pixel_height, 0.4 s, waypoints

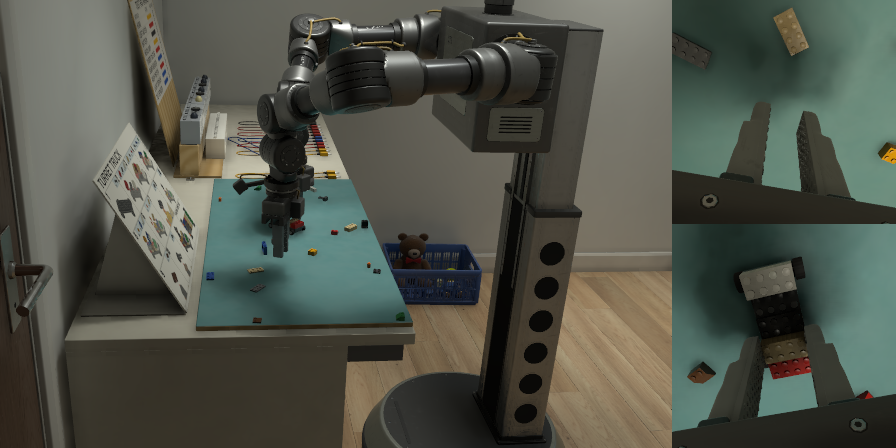R -81 622 1623, 0 100 0, 62 0 79, 31. L -88 599 1381, 0 100 0, 25 0 97, 21. Base. Camera 668, 2 36 93, 100 -4 0

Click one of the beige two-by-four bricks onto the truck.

R290216048500500500469 L280248069 B500500500
